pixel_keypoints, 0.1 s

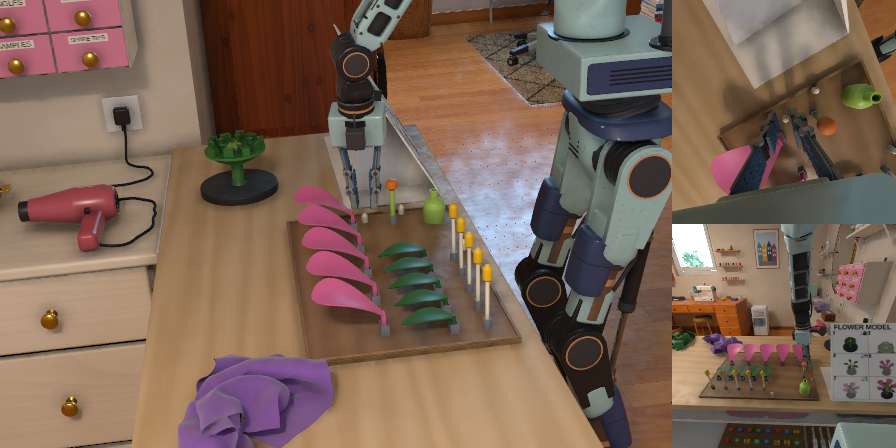R 51 -51 1724, 9 81 57, 99 0 -15, 22. Base. Camera 1527, -7 -90 -42

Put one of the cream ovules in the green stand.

R522376501514460501540458500 B500500500
